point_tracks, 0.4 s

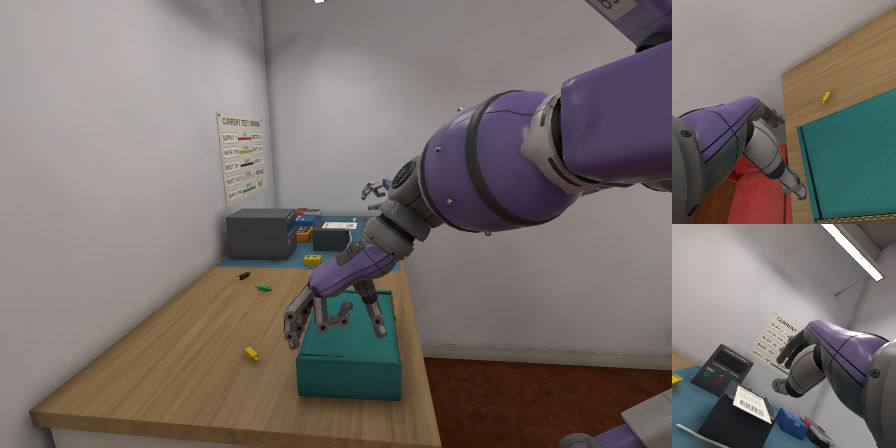R 108 -74 1122, -85 47 24, -51 -85 -16, 25, tips 15 27 124, 24 66 125, 6 67 126, -10 41 66. L 3 149 461, 0 97 25, 99 -3 12, 96, tips 15 13 123, 24 -105 125, 6 -106 125, -10 -40 66. Base. Camera 375, -2 -97 -25
0: (399.8, 182.8, 1.093)
1: (370.7, 206.4, 1.126)
2: (364.1, 194.9, 1.119)
3: (0.015, 0.027, 0.124)
4: (0.024, 0.066, 0.125)
5: (0.006, 0.067, 0.126)
6: (-0.010, 0.041, 0.066)
10: (337.3, 248.5, 0.431)
11: (378.4, 328.8, 0.469)
12: (294.3, 334.8, 0.454)
13: (0.015, 0.013, 0.123)
14: (0.024, -0.105, 0.125)
15: (0.006, -0.106, 0.125)
16: (-0.010, -0.040, 0.066)
base: (0.000, 0.000, 0.000)

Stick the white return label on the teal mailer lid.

0: (400.0, 182.7, 1.099)
1: (370.7, 205.7, 1.131)
2: (364.3, 194.3, 1.124)
10: (337.2, 248.6, 0.431)
11: (378.3, 328.9, 0.468)
12: (294.2, 335.0, 0.454)
14: (0.024, -0.106, 0.124)
